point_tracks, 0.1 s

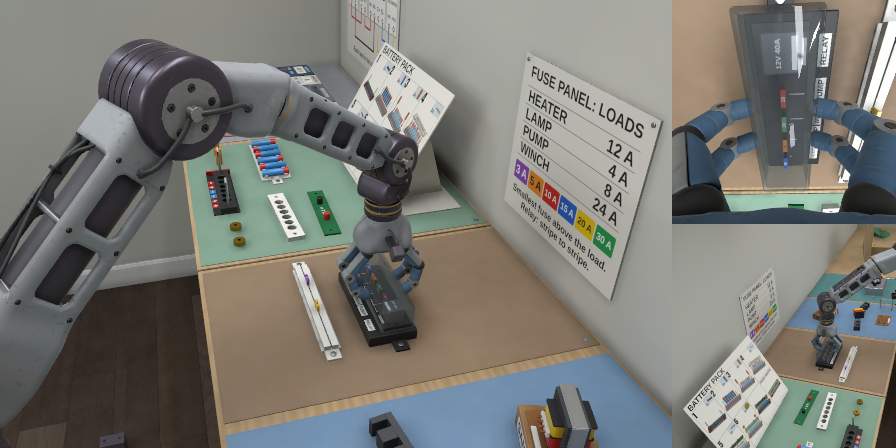R 76 109 1052, 1 85 52, -97 14 -21, 51, tips 19 -34 138, 18 33 134, -18 33 134, -18 -34 133. Base. Camera 681, -1 -85 -52
0: (381.3, 227.5, 0.989)
1: (399.0, 283.4, 1.059)
2: (359.6, 290.2, 1.045)
3: (0.019, -0.034, 0.138)
4: (0.018, 0.033, 0.134)
5: (-0.018, 0.033, 0.134)
6: (-0.018, -0.034, 0.133)
base: (0.000, 0.000, 0.000)

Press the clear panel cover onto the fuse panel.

0: (380.2, 228.3, 0.993)
1: (393.9, 284.5, 1.062)
2: (362.7, 289.9, 1.050)
3: (0.018, -0.027, 0.136)
4: (0.018, 0.021, 0.131)
5: (-0.018, 0.021, 0.130)
6: (-0.018, -0.021, 0.129)
